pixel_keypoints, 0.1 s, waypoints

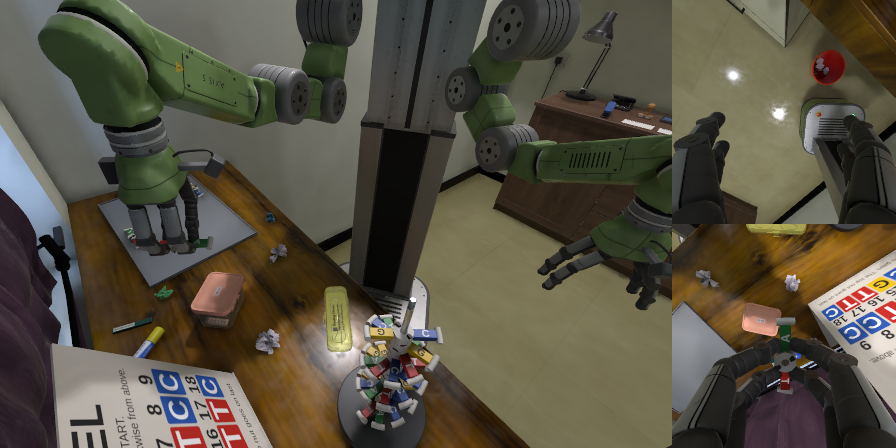R -235 24 457, -4 78 63, 13 63 -77, 5, tips 18 -9 146, 18 13 146, -18 12 145, -18 -10 145. L 466 113 558, -3 78 63, -96 -19 19, 126, tips 18 74 147, 18 -74 147, -18 -74 147, -18 74 147. Base. Camera 579, 3 -78 -63

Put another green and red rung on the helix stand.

R395407246412531291415548294t500525486i500465478m500466479r500533479 L794517500709577500798605500 B500500501
